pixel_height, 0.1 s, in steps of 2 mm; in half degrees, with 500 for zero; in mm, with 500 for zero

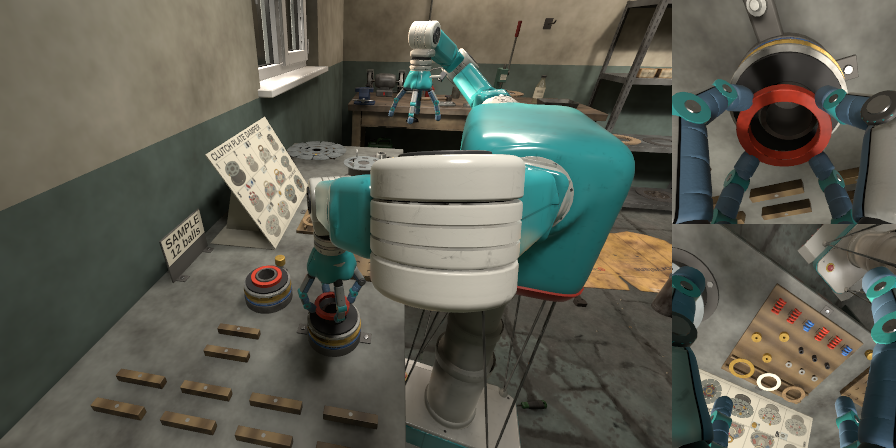R 243 214 1027, 0 100 0, -35 0 -94, 126, tips 0 -72 123, 71 0 123, 0 71 123, -71 0 123. L -5 430 442, 0 100 0, 95 0 30, 59, tips 0 36 123, 36 0 123, 0 -36 123, -36 0 123. Camera 1366, 0 51 86, 100 -1 0

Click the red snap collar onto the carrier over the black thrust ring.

R413114576500499500500i500500500m500500500r500500500 L332302468500499500485t500489497i485500496m500516495r516500496
